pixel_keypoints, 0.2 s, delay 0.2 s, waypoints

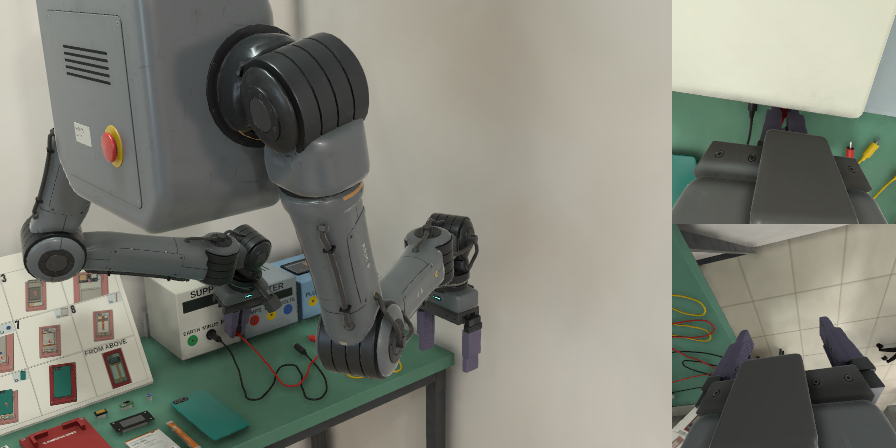R 190 217 1405, 4 95 31, 60 23 -76, 94. L -204 210 1674, -19 80 58, 80 -21 56, 12. Base. Camera 764, -4 -95 -31

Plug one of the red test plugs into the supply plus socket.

R609592501586672502633706502 L406584502403650500394654503 B500500500
